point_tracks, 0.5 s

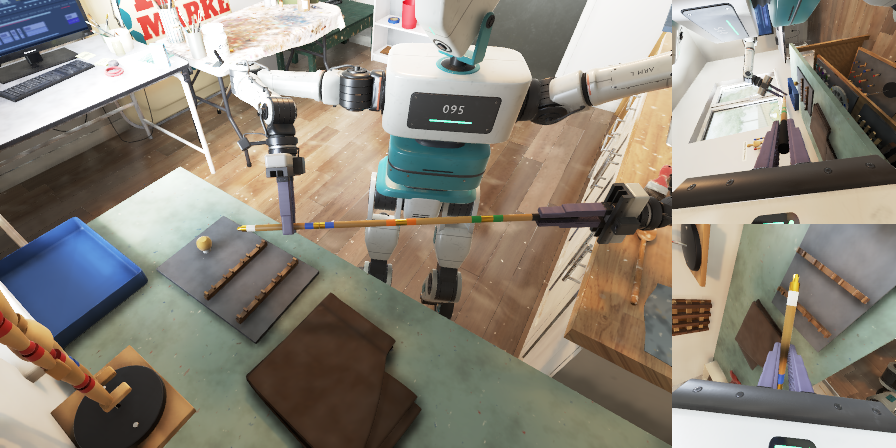R -106 10 839, 7 99 14, 12 -15 98, 14. L 437 -15 772, -99 3 13, 11 72 69, 14. Base. Camera 1612, -1 -69 -73
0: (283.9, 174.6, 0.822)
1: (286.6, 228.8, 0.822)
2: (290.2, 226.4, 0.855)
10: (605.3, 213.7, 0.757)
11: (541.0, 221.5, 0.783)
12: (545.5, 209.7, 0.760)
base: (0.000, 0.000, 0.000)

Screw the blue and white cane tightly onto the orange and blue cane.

0: (282.9, 175.0, 0.813)
1: (287.0, 229.2, 0.826)
2: (289.8, 226.2, 0.853)
10: (605.3, 213.4, 0.756)
11: (543.1, 219.9, 0.773)
12: (543.5, 210.4, 0.769)
